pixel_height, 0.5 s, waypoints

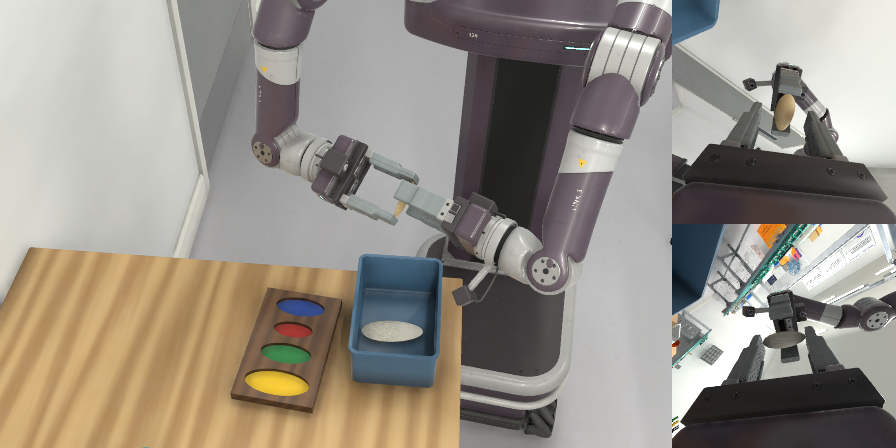R 69 877 887, 82 -2 -58, 49 -50 71, 57. L 88 876 877, -80 1 59, -30 -87 -40, 60. Camera 1103, -2 72 69, 100 2 0

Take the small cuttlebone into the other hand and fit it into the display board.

R388199226513516513496 L440219227500491500500
